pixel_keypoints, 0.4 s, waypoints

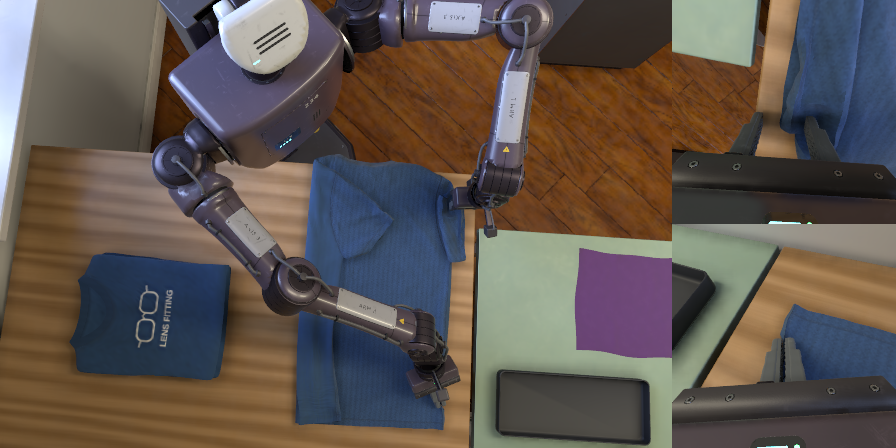R 248 424 1209, 27 78 57, -93 36 -6, 3. L 325 -47 1282, -6 15 99, -100 3 -7, 49. Base. Camera 2074, 1 -14 -99

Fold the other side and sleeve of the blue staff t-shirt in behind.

R593716500605760500598764500 L640456501619472502630471500 B500500500
